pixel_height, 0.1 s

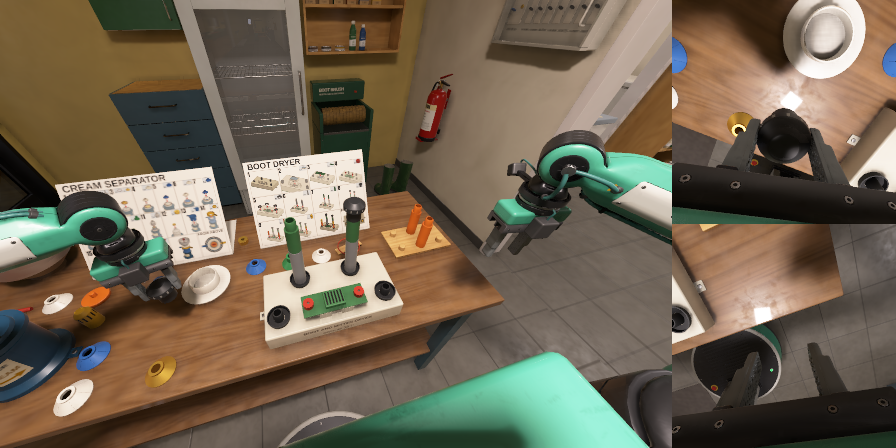R 359 366 323, 0 100 0, 100 0 9, 50. L -391 444 275, 0 100 0, 87 0 50, 50. Base. Head -15 42. Camera 614, 0 67 74, 100 0 0

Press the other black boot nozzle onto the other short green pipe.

R501248249500500500500 L174269217500500500490 B500500500
